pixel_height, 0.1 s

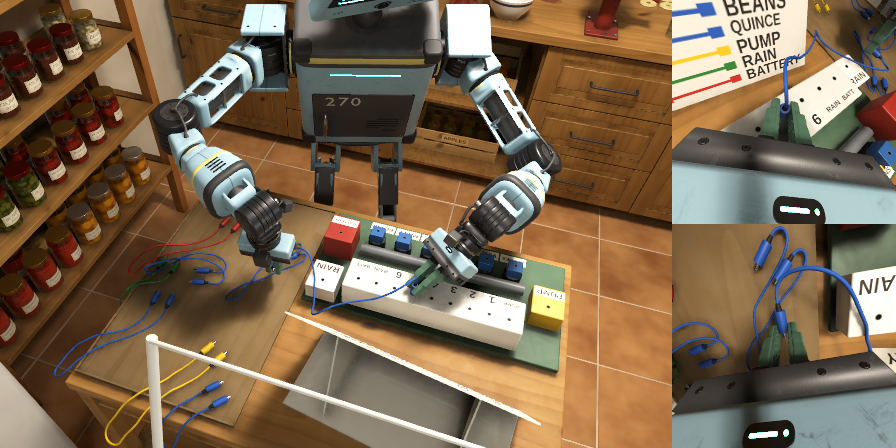R -132 959 757, 5 99 16, 97 -1 -25, 13. L 172 916 673, -70 63 -34, -44 -1 90, 13. Base. Camera 1023, 1 73 68, 100 -1 0

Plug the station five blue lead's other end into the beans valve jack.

R273267063500500500487 L414288098501500499488 B500500500
